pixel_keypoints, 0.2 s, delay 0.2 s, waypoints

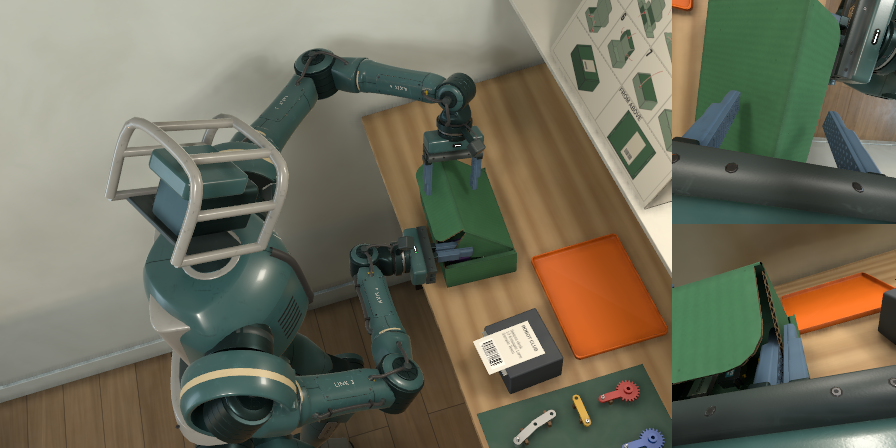R 264 51 1759, 99 -13 8, 15 81 -57, 2. L 234 -79 1762, 3 82 58, -98 13 -13, 85. Base. Camera 1591, -16 -58 -80

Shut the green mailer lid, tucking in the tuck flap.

R570546499628530499629540501 L616376512589457511638446511 B500500500
